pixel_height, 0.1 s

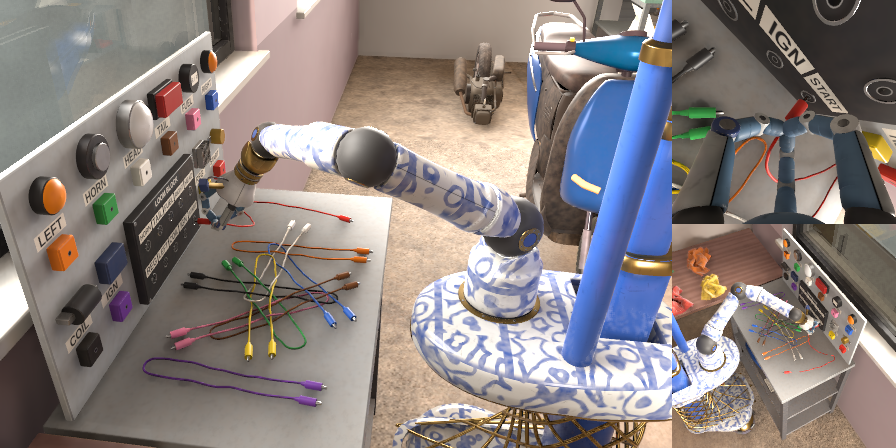R -271 675 1135, -55 83 8, -10 -16 98, 0, tips 0 -7 133, 8 2 130, -4 7 134. Base. Camera 742, 0 51 86, 100 -1 0

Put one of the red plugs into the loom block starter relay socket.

R211222068500500502501t500512491i490496492m515487485 B500500500
